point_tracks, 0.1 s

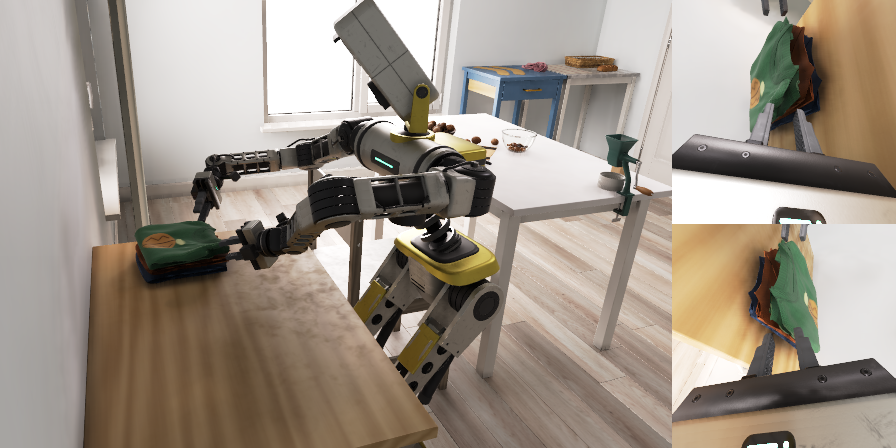R -384 -28 1604, -8 71 -69, -16 -70 -70, 28. L -267 63 1409, -83 14 54, 37 86 35, 29. Base. Camera 710, 3 -91 -41
0: (208.8, 184.7, 1.688)
1: (201.6, 219.2, 1.621)
2: (196.1, 207.0, 1.587)
10: (264.0, 242.6, 1.344)
11: (231.3, 256.7, 1.418)
12: (222.7, 240.1, 1.401)
base: (0.000, 0.000, 0.000)

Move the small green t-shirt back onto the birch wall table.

0: (208.7, 185.2, 1.679)
1: (201.5, 219.8, 1.612)
2: (196.1, 207.6, 1.578)
10: (261.2, 240.7, 1.349)
11: (228.7, 255.0, 1.422)
12: (220.3, 238.1, 1.406)
